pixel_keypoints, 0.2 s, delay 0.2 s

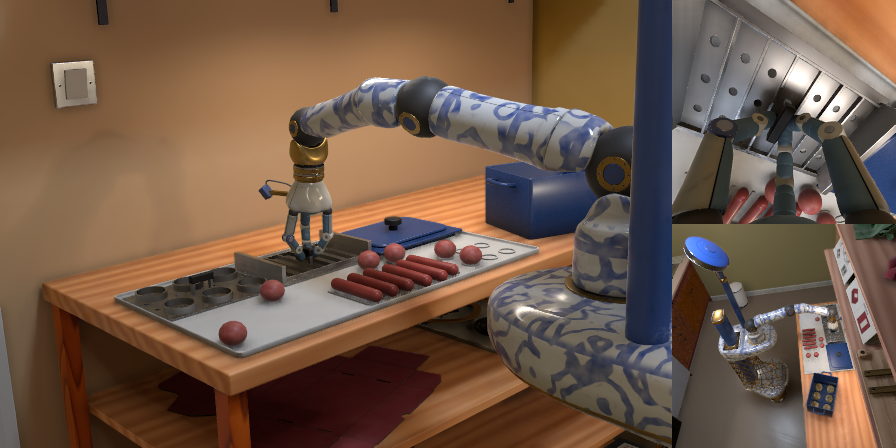R -54 56 1732, -1 95 31, 75 -20 63, 5, tips 0 -19 146, 7 4 145, -4 4 145. Base. Camera 505, -4 -97 -25

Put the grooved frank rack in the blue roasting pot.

R471432496465523495477517497t500519489i477487483m522486482 B500500500
